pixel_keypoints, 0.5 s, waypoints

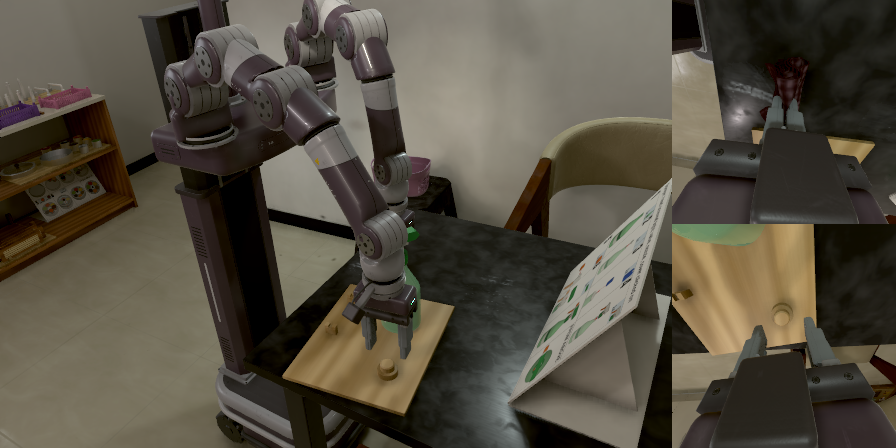R 91 210 949, 9 86 50, 89 15 -43, 53. L 121 73 1246, 2 84 54, 84 28 -47, 8. Base. Camera 1488, -10 -86 -49

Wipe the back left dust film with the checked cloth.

R547595500531670500570685500 L553493510556560510548557508 B500500500
